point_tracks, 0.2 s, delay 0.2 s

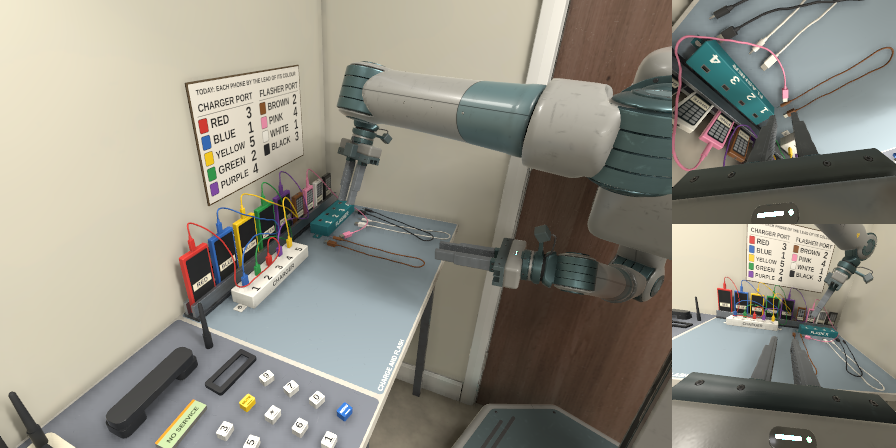R 245 61 862, -86 -13 49, 50 -41 76, 26. L 32 -75 1106, -25 94 25, 63 35 -70, 27. Base. Camera 569, -1 -89 -46
0: (498.0, 259.3, 0.802)
1: (438.9, 254.5, 0.844)
2: (444.6, 245.2, 0.879)
10: (356.4, 157.7, 1.075)
11: (351.0, 200.1, 1.089)
12: (340.6, 195.2, 1.122)
base: (0.000, 0.000, 0.000)

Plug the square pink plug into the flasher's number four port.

0: (497.9, 259.2, 0.803)
1: (438.8, 254.5, 0.844)
2: (444.5, 245.2, 0.879)
10: (363.2, 176.0, 1.100)
11: (353.4, 216.6, 1.109)
12: (344.4, 210.8, 1.144)
